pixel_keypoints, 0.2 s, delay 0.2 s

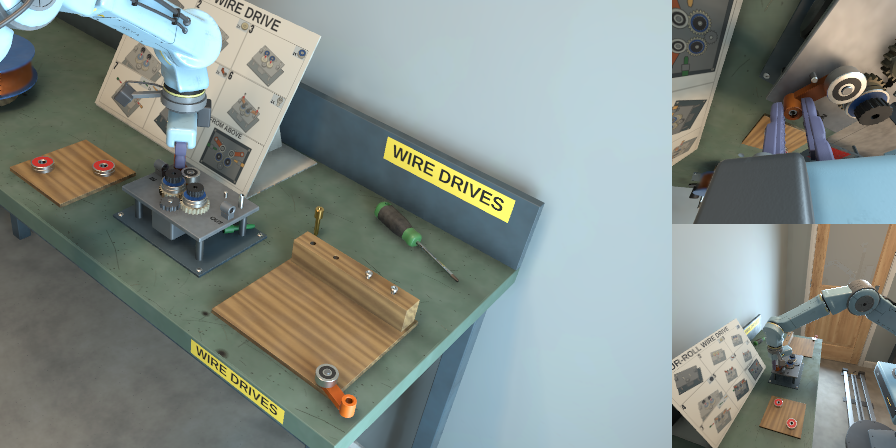R -252 -116 1170, -17 80 58, 14 60 -79, 18. Base. Camera 707, 14 -80 -59

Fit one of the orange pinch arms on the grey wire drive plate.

R349295501345390495344399507
